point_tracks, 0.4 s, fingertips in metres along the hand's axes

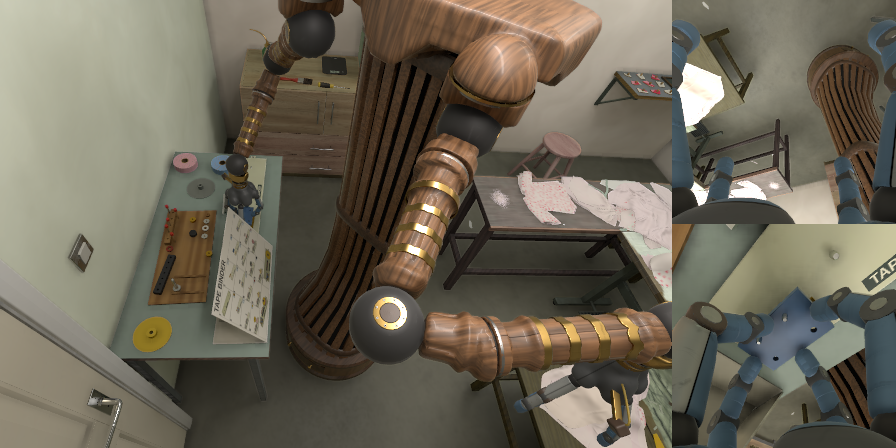R -394 -47 1584, -8 62 78, 100 2 9, 40, tips 0 -28 177, 49 -1 177, 0 32 177, -50 -1 178. L 461 322 742, -10 60 79, -90 28 -32, 195, tips 0 110 179, 110 0 179, 0 -110 179, -110 0 179. Base. Camera 1339, 10 -60 -79
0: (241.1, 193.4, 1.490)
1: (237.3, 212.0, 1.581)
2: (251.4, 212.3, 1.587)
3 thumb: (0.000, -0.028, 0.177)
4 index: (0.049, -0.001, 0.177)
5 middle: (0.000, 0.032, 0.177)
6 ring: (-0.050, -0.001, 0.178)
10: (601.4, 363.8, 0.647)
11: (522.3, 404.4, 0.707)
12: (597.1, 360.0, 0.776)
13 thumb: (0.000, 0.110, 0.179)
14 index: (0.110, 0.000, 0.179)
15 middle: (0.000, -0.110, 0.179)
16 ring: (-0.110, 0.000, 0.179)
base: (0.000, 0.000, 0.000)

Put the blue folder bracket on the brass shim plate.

0: (241.6, 194.3, 1.491)
1: (239.3, 212.7, 1.583)
2: (249.9, 213.0, 1.588)
3 thumb: (0.000, -0.018, 0.172)
4 index: (0.032, 0.000, 0.172)
5 middle: (0.000, 0.015, 0.170)
6 ring: (-0.030, 0.000, 0.172)
10: (601.4, 363.8, 0.646)
11: (522.3, 404.4, 0.707)
12: (597.2, 360.0, 0.776)
